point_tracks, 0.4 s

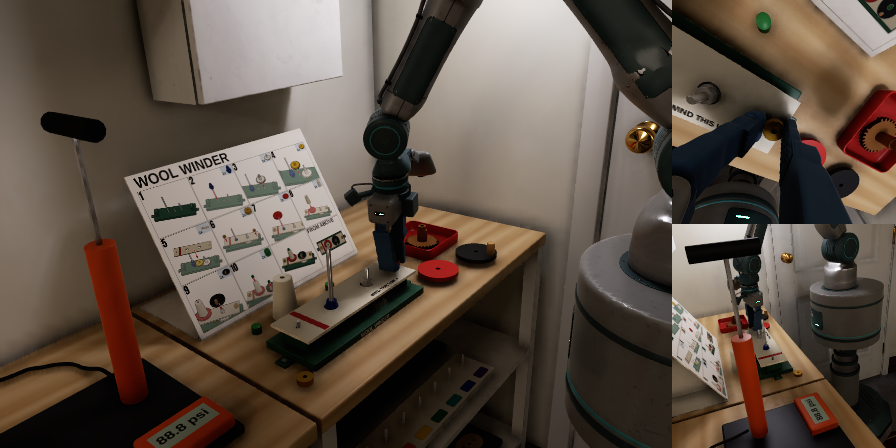R 113 63 1054, 11 87 48, 43 -47 77, 24. Base. Camera 517, -6 -93 -37
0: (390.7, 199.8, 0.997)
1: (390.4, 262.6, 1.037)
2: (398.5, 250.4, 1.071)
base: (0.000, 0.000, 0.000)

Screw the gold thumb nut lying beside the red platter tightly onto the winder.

0: (390.4, 199.8, 0.997)
1: (391.5, 260.6, 1.043)
2: (400.7, 253.6, 1.060)
